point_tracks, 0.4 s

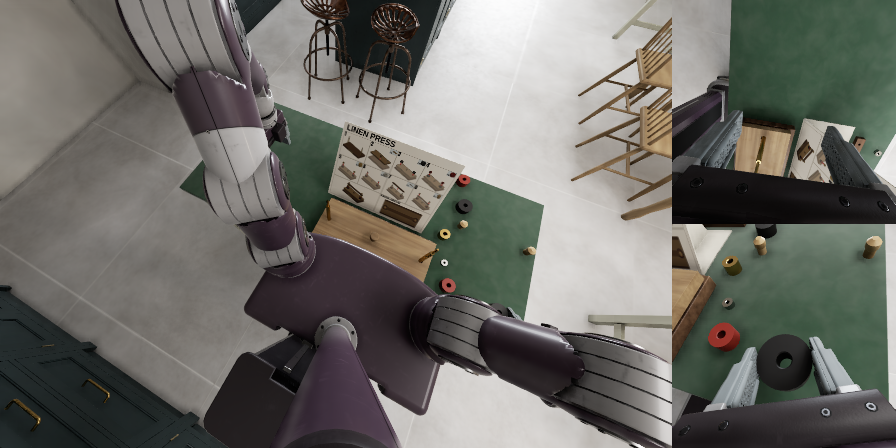R 514 280 710, 5 -44 90, 100 7 -3, 58. L -177 -215 670, 0 36 93, 44 -84 32, 92. Base. Camera 856, 0 -36 -93
0: (523.9, 346.7, 0.602)
1: (484.8, 310.3, 0.711)
2: (509.8, 312.2, 0.709)
10: (263.9, 119.6, 0.558)
11: (285.3, 137.8, 0.688)
12: (265.7, 165.4, 0.652)
base: (0.000, 0.000, 0.000)

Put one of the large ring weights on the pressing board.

0: (524.6, 333.6, 0.563)
1: (480.2, 299.2, 0.669)
2: (502.0, 296.8, 0.672)
10: (264.0, 119.4, 0.558)
11: (285.4, 137.8, 0.688)
12: (265.7, 165.3, 0.652)
